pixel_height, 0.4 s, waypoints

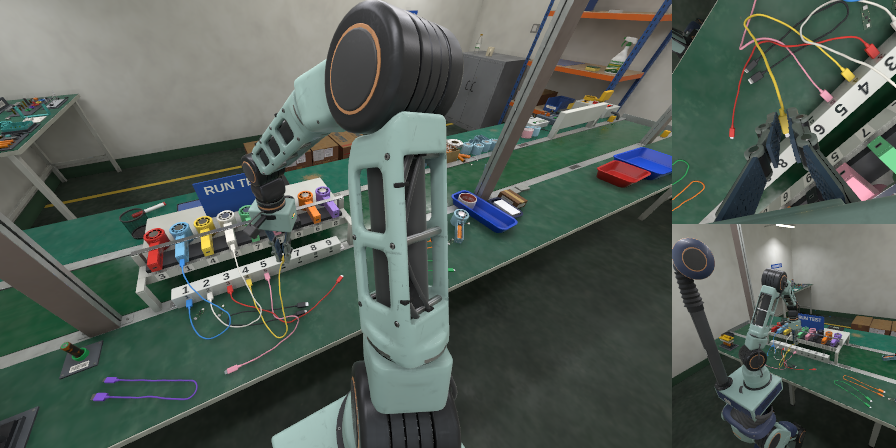R -149 535 461, 0 100 1, -99 0 14, 11. Base. Camera 717, 0 67 74, 100 0 0

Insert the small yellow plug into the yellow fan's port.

R225260186502454501489 B500500500
